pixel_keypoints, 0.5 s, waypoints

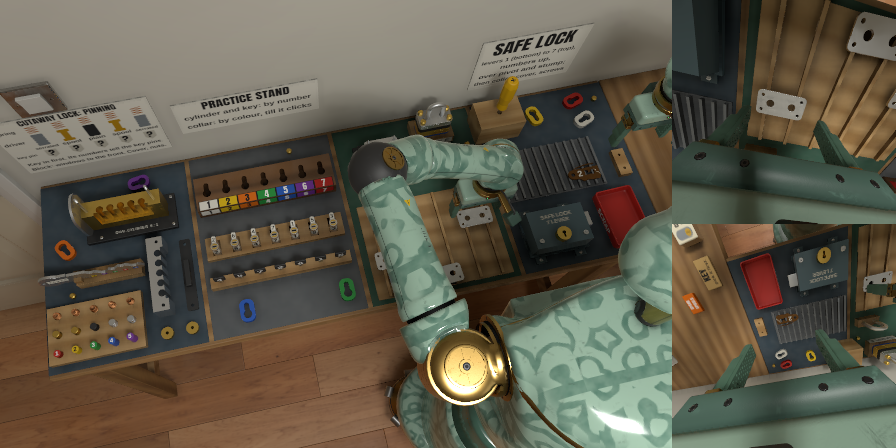R 571 -168 1144, 1 35 94, -98 20 -6, 84. L 299 -36 1302, 0 35 94, -98 20 -7, 88. Base. Camera 1258, 0 -36 -93

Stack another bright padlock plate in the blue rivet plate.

R831314500825358500773374500 L653446507616487507664473507 B500500500
